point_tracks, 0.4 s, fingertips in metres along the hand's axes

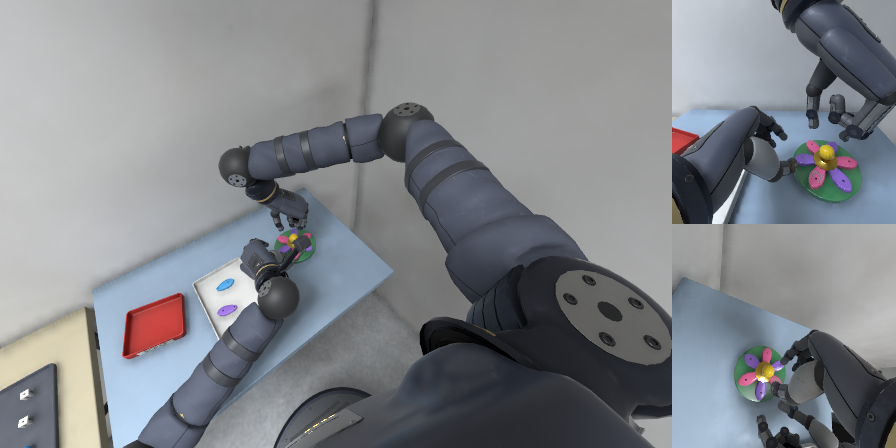R -122 4 641, -16 69 70, 93 -13 34, 18, tips 15 24 124, 15 69 126, 6 43 74, -10 40 66, -21 39 59. L -166 67 633, 9 2 100, 85 52 -8, 19, tips 15 -23 124, 15 -70 125, 6 -43 75, -10 -40 66, -21 -39 60. Base. Camera 585, 0 -66 -75
0: (290.6, 188.8, 0.556)
1: (282.1, 225.5, 0.634)
2: (296.2, 223.7, 0.647)
3 thumb: (0.015, 0.024, 0.124)
4 index: (0.015, 0.069, 0.126)
5 middle: (0.006, 0.043, 0.074)
6 ring: (-0.010, 0.040, 0.066)
7 little: (-0.021, 0.039, 0.059)
10: (252.0, 253.8, 0.513)
11: (277.8, 252.6, 0.631)
12: (265.5, 244.8, 0.635)
13 thumb: (0.015, -0.023, 0.124)
14 index: (0.015, -0.070, 0.125)
15 middle: (0.006, -0.043, 0.075)
16 ring: (-0.010, -0.040, 0.066)
17 little: (-0.021, -0.039, 0.060)
base: (0.000, 0.000, 0.000)

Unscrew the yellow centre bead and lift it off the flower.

0: (291.4, 192.4, 0.565)
1: (282.7, 228.1, 0.643)
2: (296.7, 226.3, 0.656)
5 middle: (0.006, 0.043, 0.075)
10: (252.1, 253.9, 0.514)
11: (277.9, 252.7, 0.632)
12: (265.5, 244.9, 0.635)
13 thumb: (0.015, -0.023, 0.125)
14 index: (0.015, -0.071, 0.125)
16 ring: (-0.009, -0.040, 0.066)
17 little: (-0.021, -0.040, 0.060)
